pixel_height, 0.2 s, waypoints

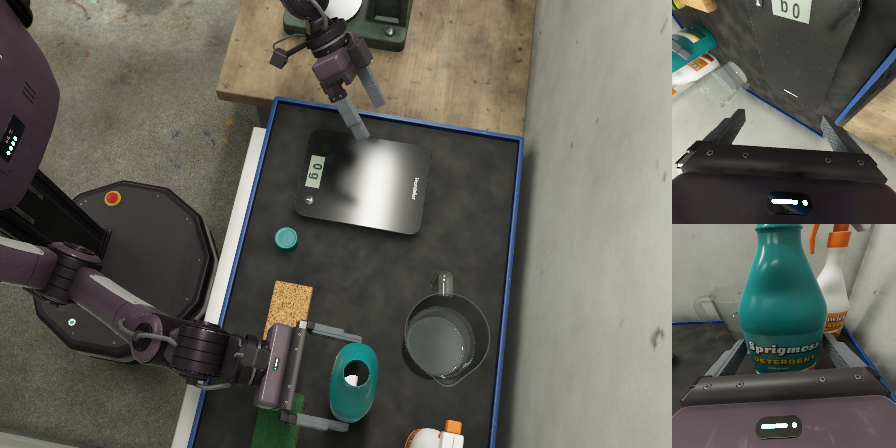R 18 906 82, 95 27 -17, -17 -5 -98, 110. L 58 888 497, 48 64 -60, 27 54 80, 110. Camera 1016, 0 94 33, 100 0 0

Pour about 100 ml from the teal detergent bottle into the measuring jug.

R358384106504501498500 L369114128501500501500
